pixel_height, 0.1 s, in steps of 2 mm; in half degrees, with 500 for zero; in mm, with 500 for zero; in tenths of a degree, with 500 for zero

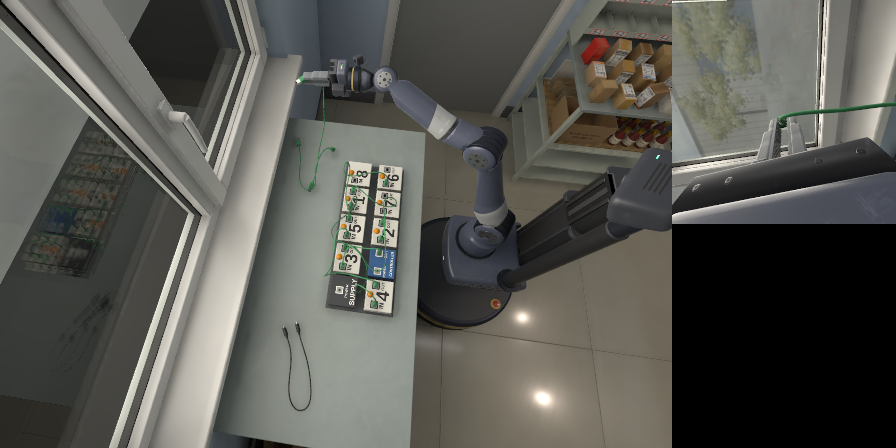R -85 737 760, -98 12 15, 15 97 19, 12. Base. Camera 1935, -1 93 38, 100 1 0

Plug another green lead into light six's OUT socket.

R307077600500500500488 B500500500
